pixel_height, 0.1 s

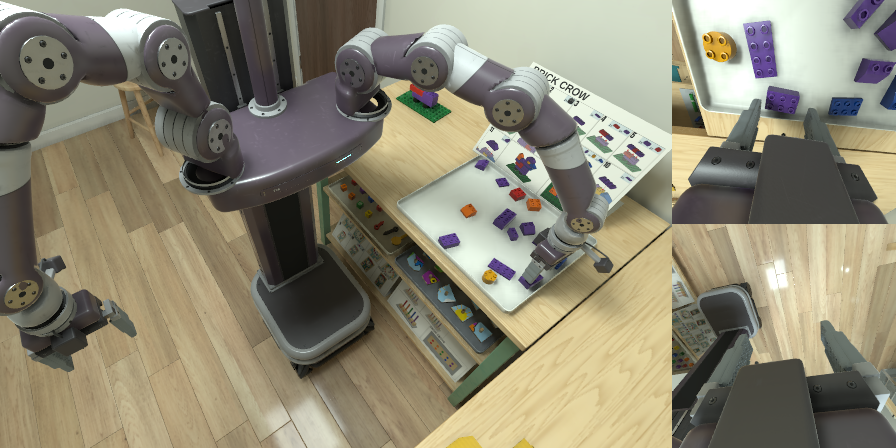R -418 630 220, 0 100 0, -83 0 -55, 94. L 482 808 459, 0 100 0, 86 0 51, 60. Base. Camera 866, -1 80 60, 100 2 0

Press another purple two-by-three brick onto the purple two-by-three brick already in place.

R098343236 L538269058500500500500
